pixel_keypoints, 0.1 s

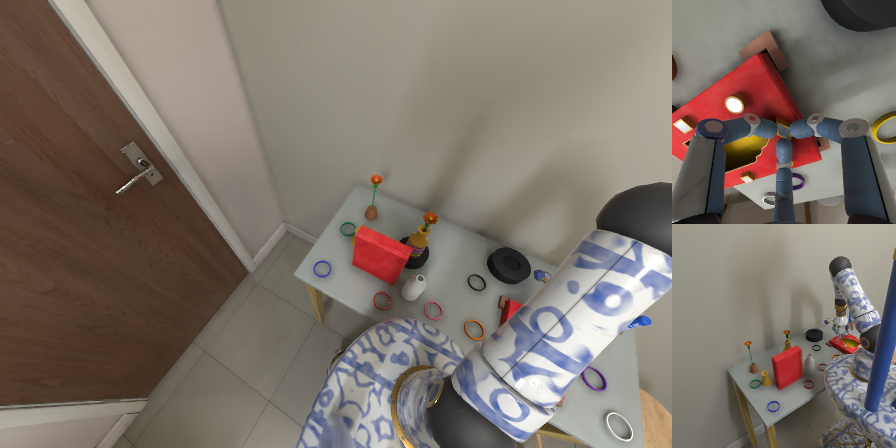R 574 266 692, -3 61 79, 100 1 2, 15, tips 0 -17 132, 14 8 132, -11 7 133. Base. Camera 767, 0 -55 -83

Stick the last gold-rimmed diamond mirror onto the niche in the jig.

R735618504698641503705641503t500503499i497497498m501500500 B500500500
